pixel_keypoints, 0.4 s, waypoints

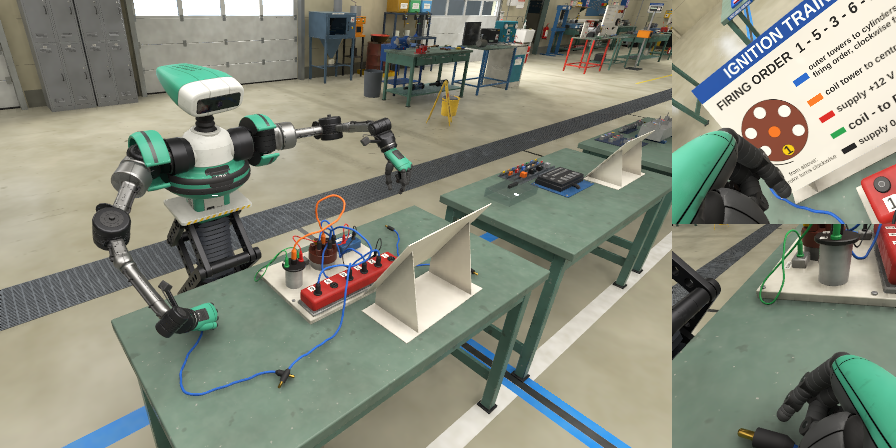R -417 288 1292, -41 41 81, 80 -26 53, 16, tips 15 25 124, 15 69 125, 6 43 74, -10 40 66, -21 39 60. L 210 -125 1497, -4 88 48, -73 -35 58, 16, tips 15 -25 124, 15 -68 125, 7 -44 74, -10 -41 66, -21 -39 60. Base. Camera 917, 4 -88 -48

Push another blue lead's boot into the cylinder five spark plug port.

R369628505357646502370638506t500500500i500500500m500500500r500500500l500500500 L562398500555445498561447502i500500500m500500500r500500499l500500499 B500500500
